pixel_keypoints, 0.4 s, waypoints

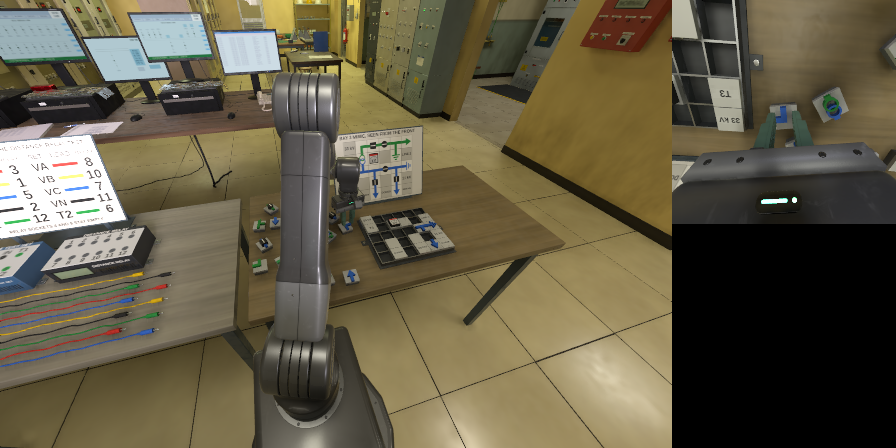R 44 -11 884, 1 73 69, -92 28 -28, 23. Base. Head -16 43. Camera 1469, 0 -73 -69

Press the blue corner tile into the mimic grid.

R511458503515493503505498503 B500500500
